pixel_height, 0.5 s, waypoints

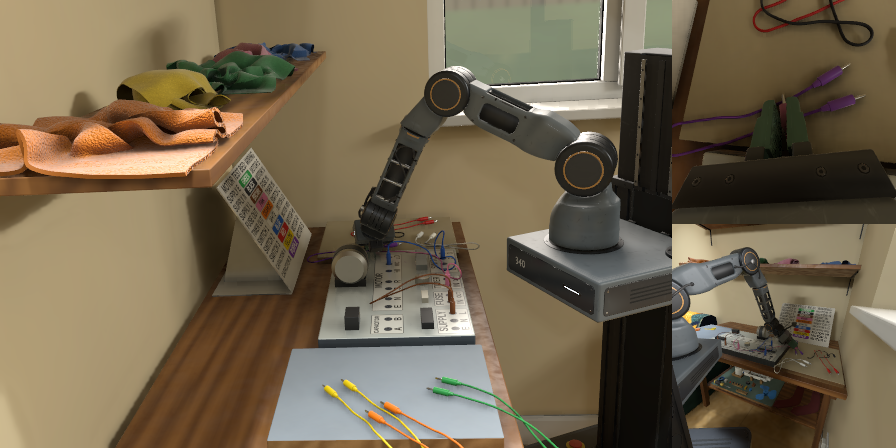R 48 628 1787, -10 61 79, 99 0 13, 10. Base. Camera 676, -2 31 95, 100 6 0

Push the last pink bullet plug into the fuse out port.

R371209131492498491491 B500500500
